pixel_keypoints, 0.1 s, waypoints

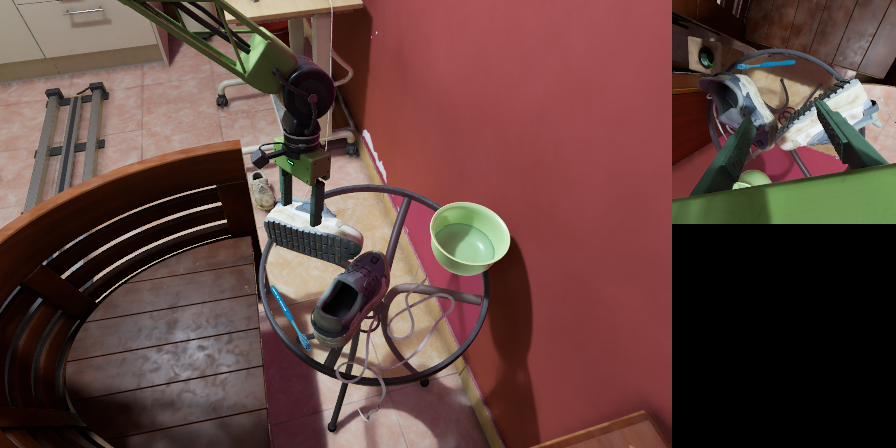R -69 -26 839, -6 82 57, -67 -46 58, 81. Base. Camera 1470, 1 -61 -79

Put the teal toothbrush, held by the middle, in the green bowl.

R459418510475514510445487498 B500500500
